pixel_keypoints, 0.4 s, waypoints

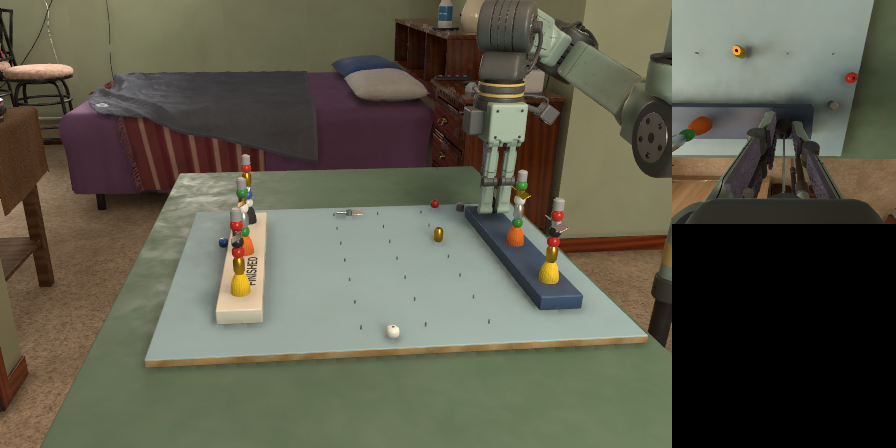R 232 -39 918, 0 93 36, -9 -36 93, 19. Base. Camera 355, 0 -93 -37

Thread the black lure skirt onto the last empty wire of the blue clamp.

R660345502658472495646456508 B500500500
